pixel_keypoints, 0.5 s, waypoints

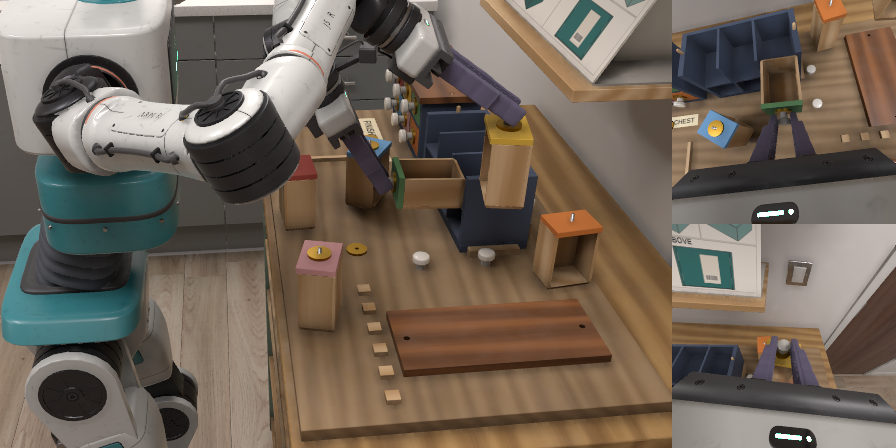R 215 -143 1047, 81 50 30, 0 52 -85, 24. L 68 -68 1280, 49 68 54, 15 55 -82, 23. Base. Camera 724, 2 -86 -51

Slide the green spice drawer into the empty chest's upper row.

R598244499670321490673331510 L510343501549435508547426493 B500500500
